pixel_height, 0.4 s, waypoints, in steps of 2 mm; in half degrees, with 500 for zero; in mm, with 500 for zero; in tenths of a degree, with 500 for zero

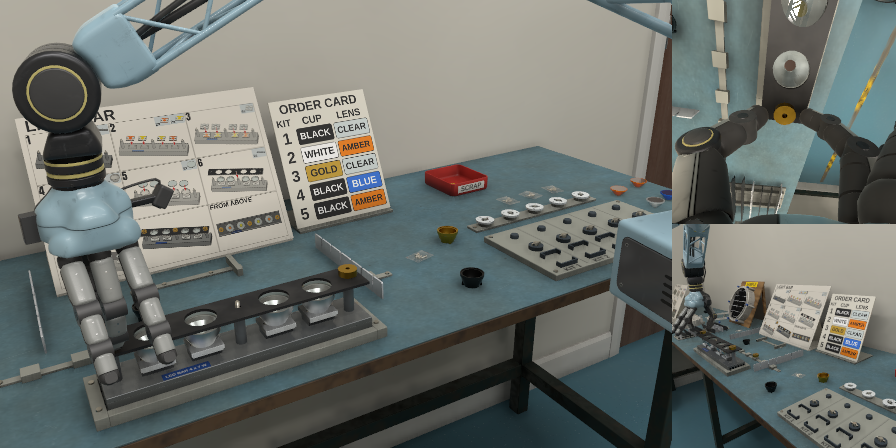R -288 398 669, 0 100 -1, 56 0 -83, 36, tips 0 -30 175, 30 125 157, 0 29 178, -30 125 157. Base. Camera 1308, -2 39 92, 100 4 0

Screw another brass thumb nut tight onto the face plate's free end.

R104322455500417501500t500500500i500500500m500501500 B500500500
